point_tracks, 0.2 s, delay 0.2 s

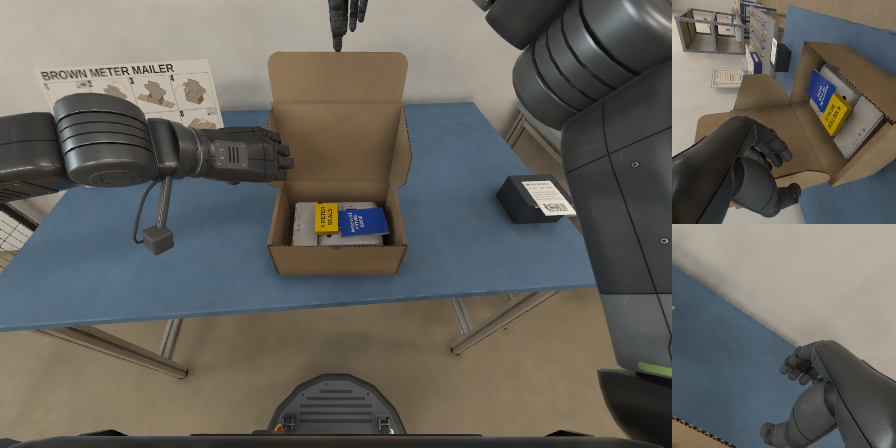R 3 -333 454, 0 60 80, 1 -80 60, 63, tips 15 8 125, 21 86 125, 4 86 125, -13 86 121, -27 89 109. L -125 -89 454, -4 -11 99, -100 4 -4, 28, tips 15 -25 125, 21 -68 126, 4 -69 126, -12 -68 122, -27 -71 109. Base. Head 0 50. Camera 1396, 0 -62 -78
0: (337.2, -71.6, 0.358)
1: (336.7, 41.1, 0.429)
2: (336.8, 23.8, 0.479)
3: (0.015, 0.008, 0.125)
4: (0.021, 0.086, 0.125)
5: (0.004, 0.086, 0.125)
6: (-0.013, 0.086, 0.121)
7: (-0.027, 0.089, 0.109)
10: (241.9, 164.2, 0.335)
11: (249.4, 172.4, 0.453)
12: (277.1, 171.6, 0.455)
13: (0.015, -0.025, 0.125)
14: (0.021, -0.068, 0.126)
15: (0.004, -0.069, 0.126)
16: (-0.012, -0.068, 0.122)
17: (-0.027, -0.071, 0.109)
base: (0.000, 0.000, 0.000)
head: (0.001, 0.871)

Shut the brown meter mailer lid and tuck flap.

0: (337.6, -56.7, 0.368)
1: (336.8, 50.9, 0.440)
2: (336.9, 32.8, 0.489)
4: (0.022, 0.086, 0.125)
6: (-0.012, 0.086, 0.121)
7: (-0.027, 0.089, 0.110)
10: (247.7, 163.6, 0.353)
11: (253.5, 171.6, 0.471)
12: (280.3, 170.7, 0.473)
15: (0.004, -0.069, 0.125)
17: (-0.027, -0.072, 0.109)
